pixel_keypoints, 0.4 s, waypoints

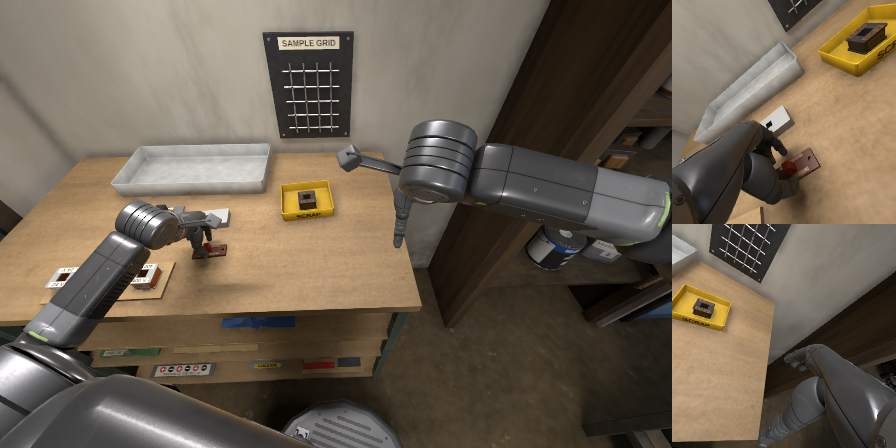R 124 -13 506, 0 66 75, 30 -71 63, 96, tips 15 -12 123, 21 106 124, 4 106 125, -13 107 122, -28 104 102. L -331 52 699, 0 66 75, 14 74 -66, 22, tips 15 -21 125, 15 -72 126, 6 -43 74, -10 -40 66, -21 -39 59. Base. Camera 591, 0 -66 -75

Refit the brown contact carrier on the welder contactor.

R580408500 L353482505370536515372527494t500487500i501516499m500500500r500500500l500500500 B500500500
